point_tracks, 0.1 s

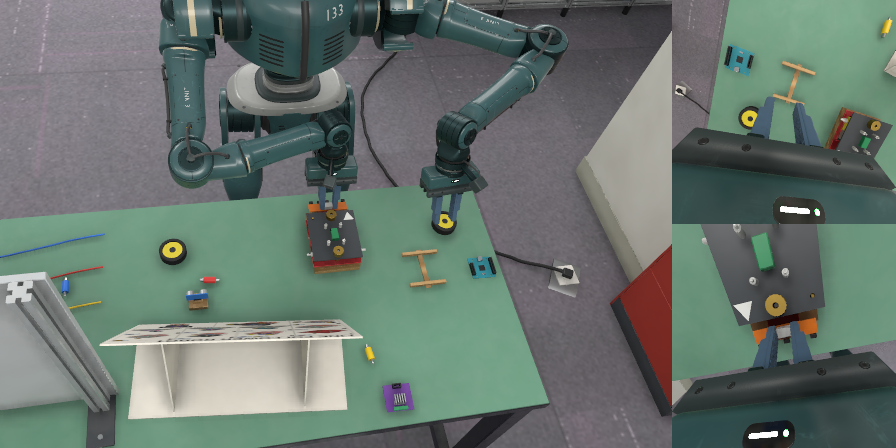R -17 -49 1403, -7 72 69, -98 7 -17, 19. L 232 -17 1294, 0 78 62, -96 17 -22, 27. Base. Camera 1194, 9 -55 -83
0: (330.7, 161.2, 1.320)
1: (335.7, 201.5, 1.406)
2: (319.2, 202.6, 1.400)
10: (450.2, 167.9, 1.219)
11: (433.1, 216.8, 1.289)
12: (453.5, 213.2, 1.299)
base: (0.000, 0.000, 0.000)

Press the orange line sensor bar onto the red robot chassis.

0: (330.8, 163.8, 1.325)
1: (332.0, 204.2, 1.410)
2: (323.5, 204.8, 1.406)
10: (450.2, 168.0, 1.219)
11: (433.0, 216.9, 1.289)
12: (453.5, 213.3, 1.299)
